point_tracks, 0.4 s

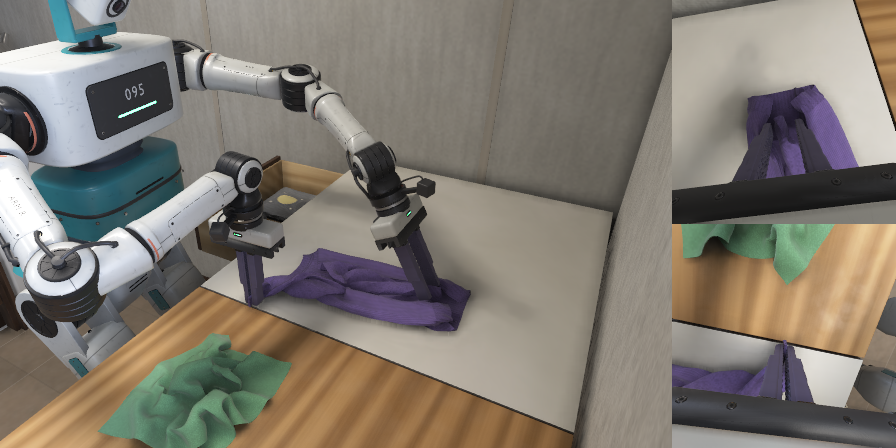R -156 137 954, 1 86 51, -90 -21 38, 5. L 174 119 947, 41 88 25, -49 44 -75, 36. Base. Camera 1417, -1 -86 -51
0: (246.7, 242.2, 0.893)
1: (258.6, 296.8, 0.950)
2: (247.7, 293.3, 0.959)
10: (402.9, 230.3, 0.918)
11: (421.4, 293.8, 0.926)
12: (431.9, 277.9, 0.969)
base: (0.000, 0.000, 0.000)

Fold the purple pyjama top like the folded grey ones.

0: (247.6, 236.5, 0.889)
1: (259.4, 291.5, 0.946)
2: (248.7, 288.3, 0.955)
10: (400.5, 212.5, 0.905)
11: (419.2, 277.0, 0.914)
12: (430.0, 261.6, 0.956)
